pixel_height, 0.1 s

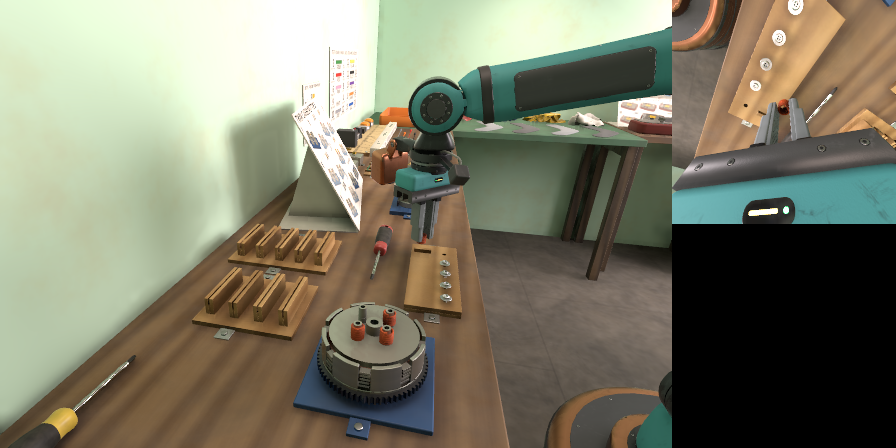R 161 295 654, 0 100 1, -85 0 -52, 16. Camera 371, 0 39 92, 100 -1 0

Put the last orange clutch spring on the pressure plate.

R411235096500500500484
